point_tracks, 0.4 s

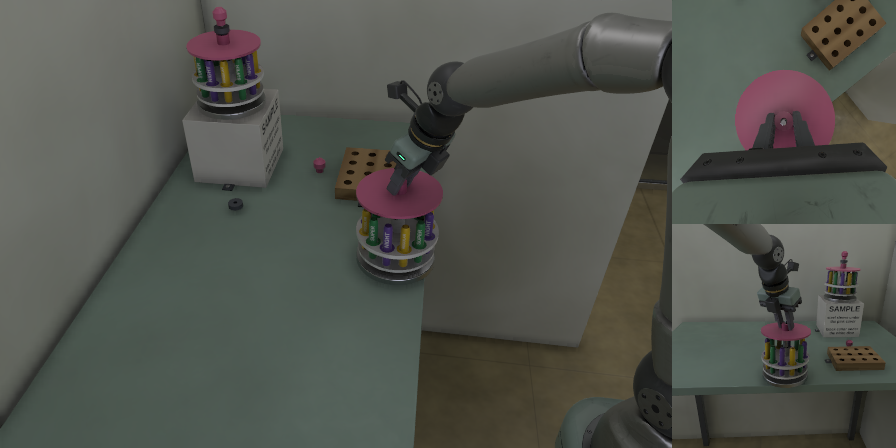R 112 -72 1033, -26 55 79, 69 -46 55, 24. Base. Camera 767, -2 -78 -62
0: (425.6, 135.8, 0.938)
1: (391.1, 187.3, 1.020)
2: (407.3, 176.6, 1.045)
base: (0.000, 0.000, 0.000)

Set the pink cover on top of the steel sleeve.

0: (426.5, 140.1, 0.941)
1: (392.2, 189.6, 1.026)
2: (406.1, 180.2, 1.047)
